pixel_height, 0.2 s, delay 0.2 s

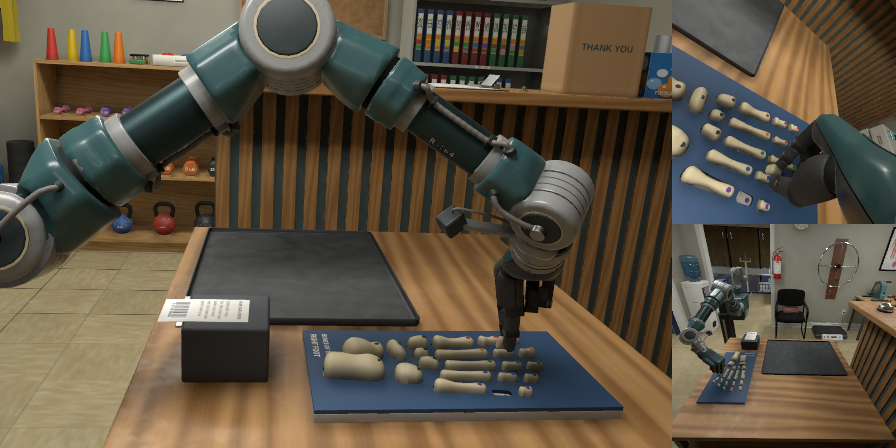R 238 333 750, 5 100 0, 11 0 99, 0, tips 15 35 125, 16 56 126, 6 45 66, -10 42 59, -21 40 54. Base. Camera 413, 1 26 97, 100 -6 0

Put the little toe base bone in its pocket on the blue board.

R506367051499494501499t501508498i501492498m500500500r500500501l501500500 B500500500
